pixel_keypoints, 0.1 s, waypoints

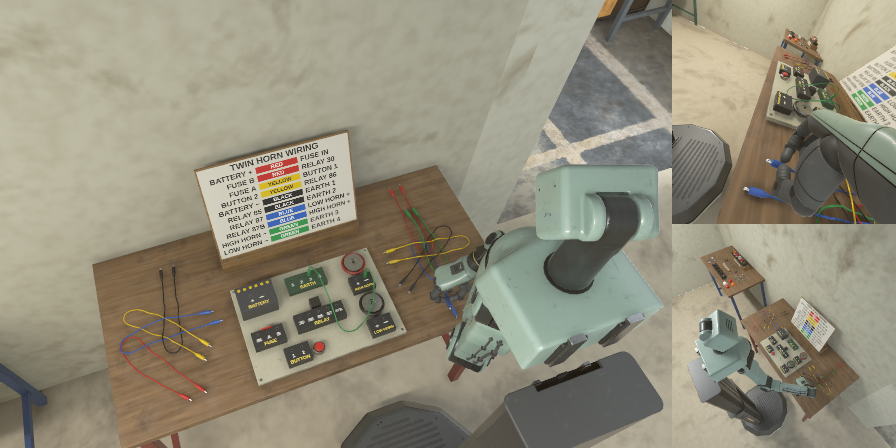R 340 234 1678, 1 66 75, -100 5 -3, 0, tips 23 42 129, 25 66 131, 8 54 76, -14 51 68. Base. Camera 1574, 3 -56 -83

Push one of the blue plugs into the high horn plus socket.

R627564470621593478611590479t501510495i501491495m500500499r500499500 B500500500
